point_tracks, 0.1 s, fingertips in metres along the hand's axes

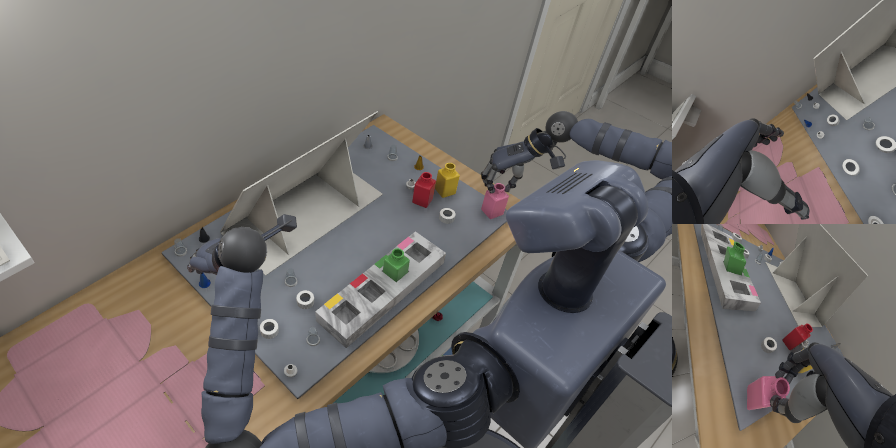R 428 -97 1469, -1 67 74, -100 -8 6, 24, tips 15 26 125, 24 65 126, 6 65 126, -10 40 66, -22 39 60. L -202 107 1059, 0 67 74, 67 55 -50, 96, tips 15 12 123, 21 -106 124, 4 -106 125, -13 -107 122, -28 -104 102. Base. Camera 1985, 1 -67 -74
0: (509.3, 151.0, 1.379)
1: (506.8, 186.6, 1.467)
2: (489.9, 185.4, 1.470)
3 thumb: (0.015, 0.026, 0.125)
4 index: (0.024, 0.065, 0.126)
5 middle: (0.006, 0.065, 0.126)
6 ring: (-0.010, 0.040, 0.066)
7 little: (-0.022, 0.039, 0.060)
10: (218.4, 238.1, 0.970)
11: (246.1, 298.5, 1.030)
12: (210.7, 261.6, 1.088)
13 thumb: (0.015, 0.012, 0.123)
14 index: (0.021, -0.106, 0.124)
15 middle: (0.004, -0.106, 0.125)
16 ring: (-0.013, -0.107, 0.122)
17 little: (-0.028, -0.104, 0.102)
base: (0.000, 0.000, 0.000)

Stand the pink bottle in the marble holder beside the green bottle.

0: (509.5, 151.1, 1.379)
1: (503.6, 186.5, 1.468)
2: (493.3, 185.7, 1.469)
3 thumb: (0.016, 0.041, 0.121)
4 index: (0.023, 0.060, 0.124)
5 middle: (0.006, 0.062, 0.123)
6 ring: (-0.010, 0.040, 0.063)
7 little: (-0.021, 0.039, 0.057)
10: (218.5, 238.0, 0.970)
11: (246.2, 298.5, 1.030)
12: (210.8, 261.6, 1.088)
